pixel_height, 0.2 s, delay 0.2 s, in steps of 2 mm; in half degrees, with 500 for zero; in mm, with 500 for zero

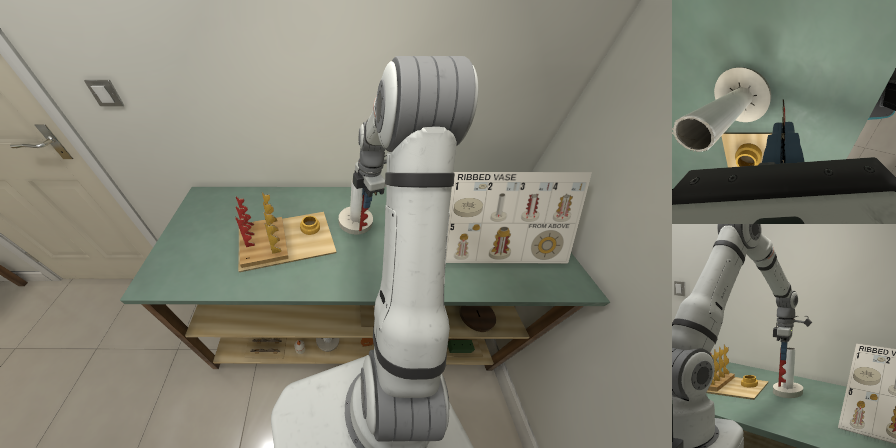R 95 543 622, -1 100 0, 33 1 -95, 2. Camera 1525, 0 71 70, 100 0 0

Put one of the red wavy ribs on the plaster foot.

R385186492500497499498
